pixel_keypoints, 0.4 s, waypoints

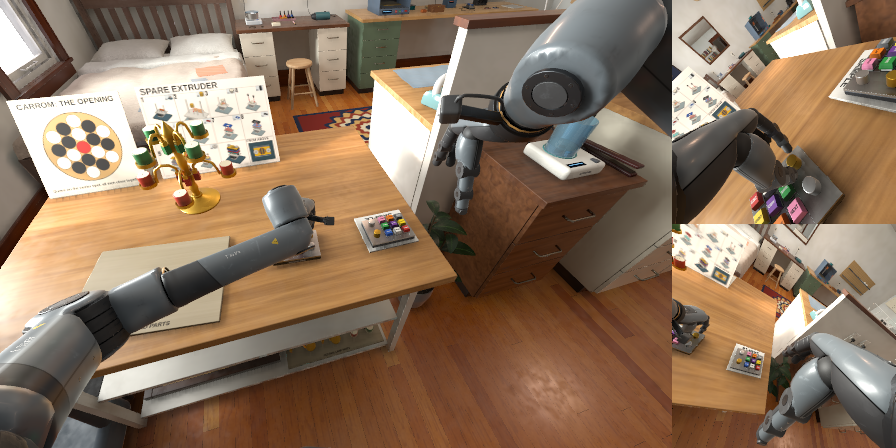R 183 -69 433, 0 70 72, 7 -72 69, 96, tips 17 -13 122, 29 106 123, 6 107 125, -18 107 121. L -78 15 755, 0 66 75, -6 75 -66, 11, tips 16 -27 124, 25 -64 125, 6 -44 72, -13 -40 65. Camera 1405, 0 -69 -72

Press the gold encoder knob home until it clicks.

R644317500 L463462484467520476469505485t500502500i500497500m500500502r500500502
